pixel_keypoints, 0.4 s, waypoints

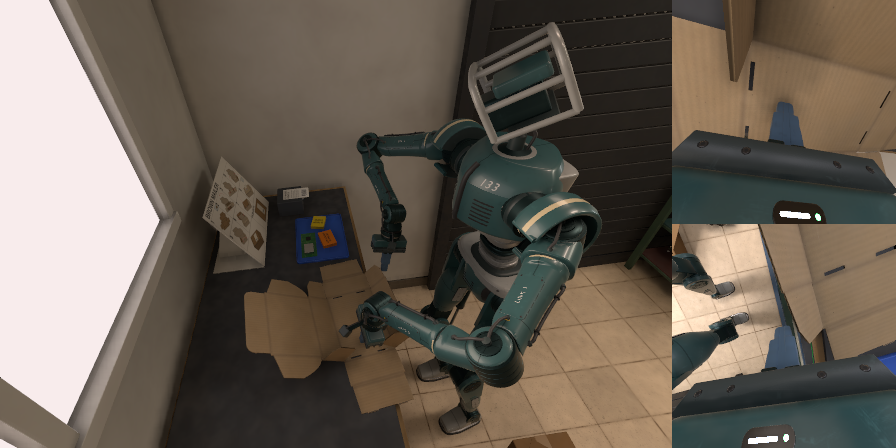R 170 151 1209, -10 89 45, -99 -2 -16, 0. L 82 341 1025, -12 64 76, -22 -76 61, 0. Base. Camera 944, -6 -77 -64

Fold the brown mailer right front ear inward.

R538525481536570482530571481 L534648509526668507527678507 B500500500
